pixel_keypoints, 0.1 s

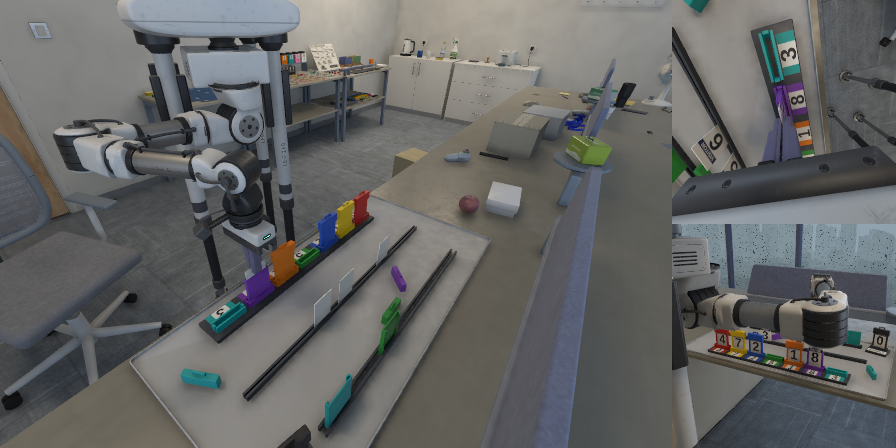R -176 91 667, -2 82 57, -79 -36 50, 1. Base. Camera 567, 2 -83 -56

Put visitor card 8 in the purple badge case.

R410498507421567509416563504 B500500500
